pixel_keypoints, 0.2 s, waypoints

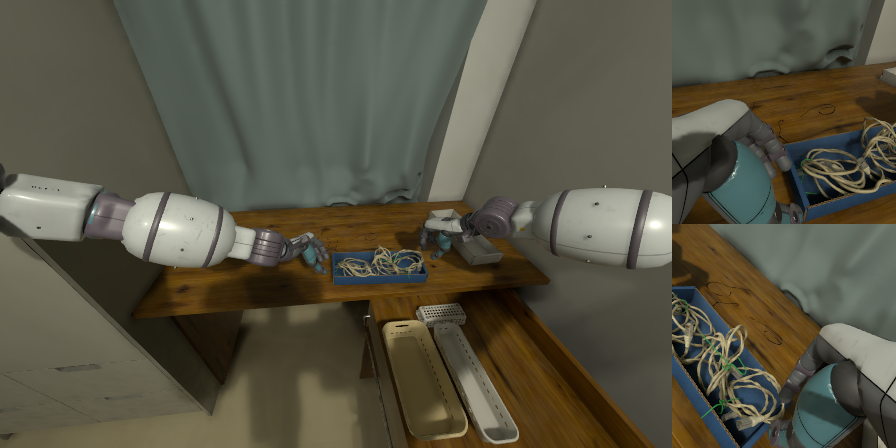R 320 91 770, -4 77 64, -45 -58 68, 11, tips 21 36 153, 23 80 155, 9 54 92. L -44 131 752, 53 68 50, 2 58 -81, 41, tips 21 -27 153, 30 -88 154, 6 -89 154. Base. Head 0 36. Camera 750, 0 -81 -58

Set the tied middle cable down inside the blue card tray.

R601498501594544496586532506t500499500i500501500m500500499 L465522499486564505486548494t500500500i500499500m500500500 B500500500
